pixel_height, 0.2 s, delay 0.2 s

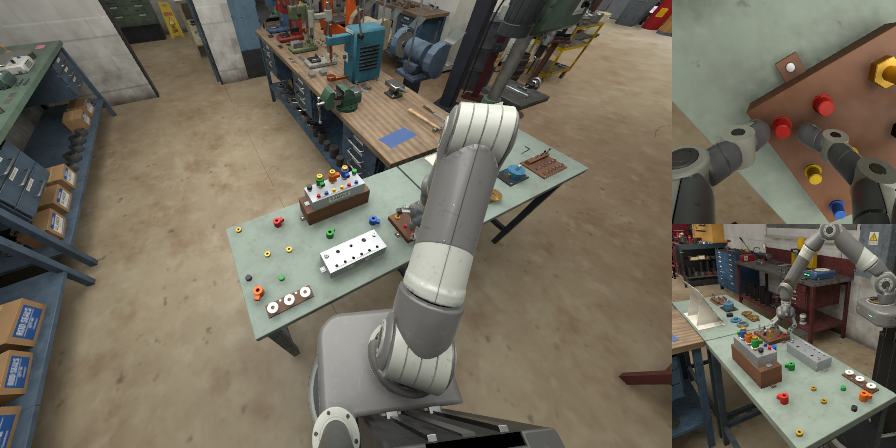R 339 815 561, 0 100 4, 11 -4 99, 24, tips 0 -25 175, 30 122 160, 0 23 178, -30 119 162. Base. Camera 867, 0 81 59, 100 0 0

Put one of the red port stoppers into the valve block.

R412230050500500500498t500502500i500503497m500498500r500506494 B500500500
